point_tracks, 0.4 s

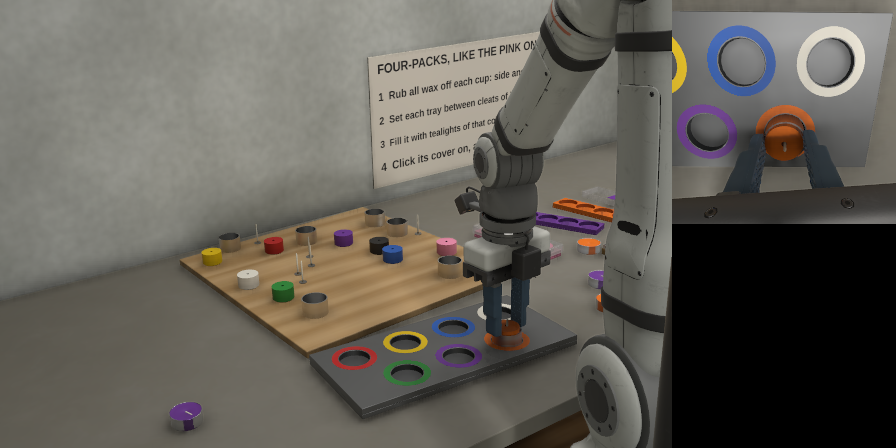R 227 129 1012, 7 94 34, 85 -23 48, 34. Base. Camera 529, -6 -94 -35
0: (506.3, 235.9, 0.971)
1: (490.1, 325.9, 0.999)
2: (520.0, 313.9, 1.025)
base: (0.000, 0.000, 0.000)

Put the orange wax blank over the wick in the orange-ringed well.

0: (507.0, 236.1, 0.971)
1: (487.9, 327.2, 0.996)
2: (523.6, 313.1, 1.027)
